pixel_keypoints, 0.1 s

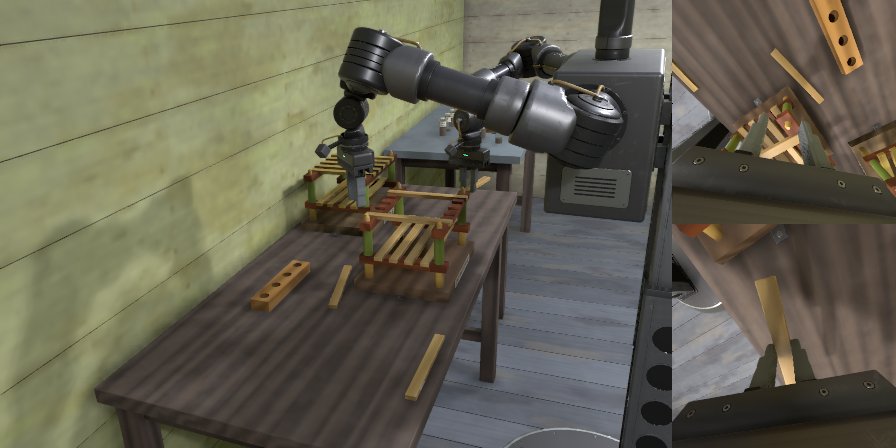R 398 -110 1803, 6 93 37, -79 -19 58, 21. L 49 -61 1422, 7 93 37, -34 -33 88, 42. Base. Camera 715, -6 -93 -37

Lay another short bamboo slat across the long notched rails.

R631386500634444503627443496 L508394498504463496516473499 B500500500
